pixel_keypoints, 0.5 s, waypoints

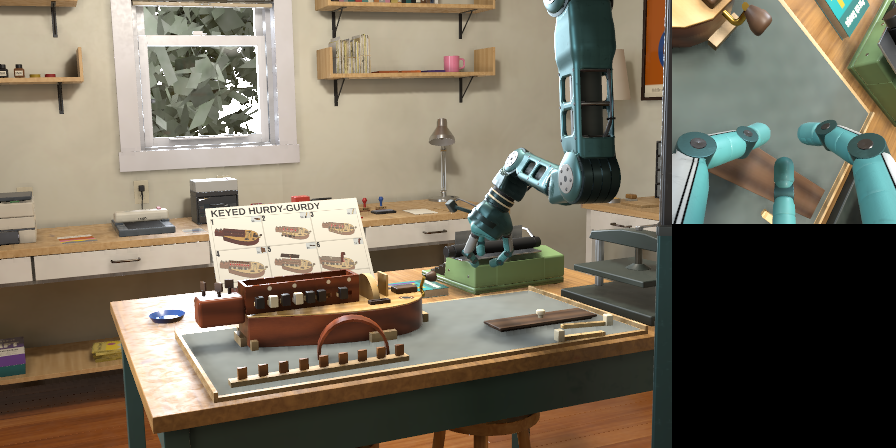R 335 77 1760, -1 74 67, 83 -36 42, 29, tips 0 -23 152, 20 11 152, -20 12 152. Base. Camera 503, -3 -99 -14

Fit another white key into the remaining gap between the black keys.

R680517490673587486692585470i500500500m500500500 B500501500
